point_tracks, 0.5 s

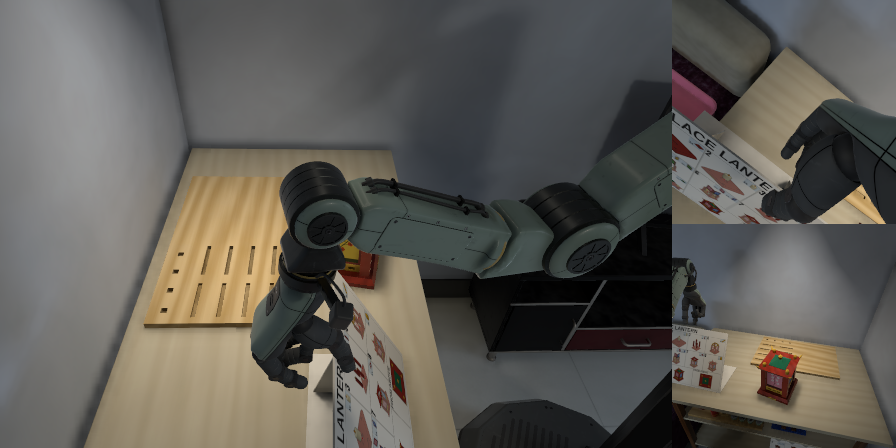R -20 195 622, 46 67 59, -89 39 25, 31, tips 19 22 150, 20 93 152, 8 52 99, -13 47 84. Base. Camera 846, 3 -75 -66
0: (271.6, 320.2, 0.552)
1: (337.3, 363.2, 0.616)
2: (303.5, 375.2, 0.629)
3: (0.019, 0.022, 0.150)
4: (0.020, 0.093, 0.152)
5: (0.008, 0.052, 0.099)
6: (-0.013, 0.047, 0.084)
base: (0.000, 0.000, 0.000)

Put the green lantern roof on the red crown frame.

0: (271.5, 320.3, 0.552)
1: (366.1, 353.1, 0.605)
2: (276.8, 384.8, 0.639)
3: (0.019, -0.013, 0.147)
4: (0.027, 0.125, 0.149)
5: (0.005, 0.125, 0.150)
6: (-0.016, 0.122, 0.146)
